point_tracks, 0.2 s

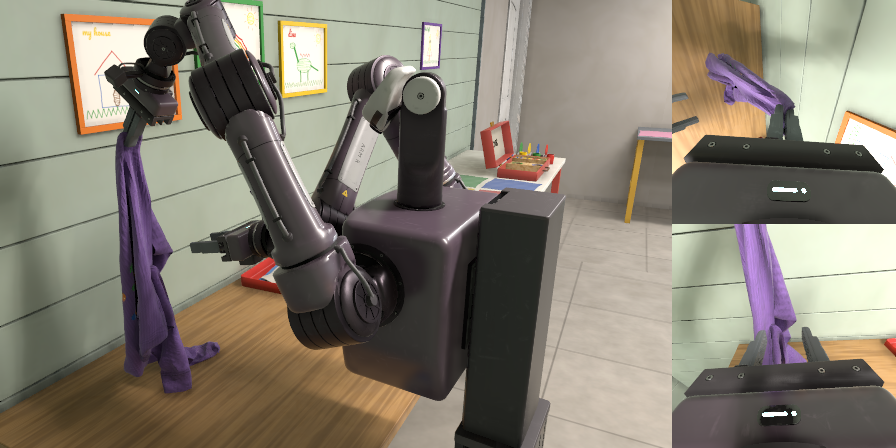R -250 36 1056, -88 7 47, 43 -28 86, 50. L -385 -160 1014, -50 70 50, -70 -67 25, 3. Base. Camera 1486, 0 -95 -31
0: (256.6, 238.1, 1.000)
1: (194.3, 247.2, 1.026)
2: (217.3, 236.0, 1.086)
10: (149.4, 83.6, 0.953)
11: (124.6, 133.4, 1.017)
12: (131.9, 141.1, 1.011)
base: (0.000, 0.000, 0.000)

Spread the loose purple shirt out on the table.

0: (256.7, 238.2, 1.000)
1: (194.4, 247.4, 1.026)
2: (217.4, 236.2, 1.086)
10: (149.2, 82.9, 0.953)
11: (124.8, 133.8, 1.015)
12: (132.3, 140.4, 1.012)
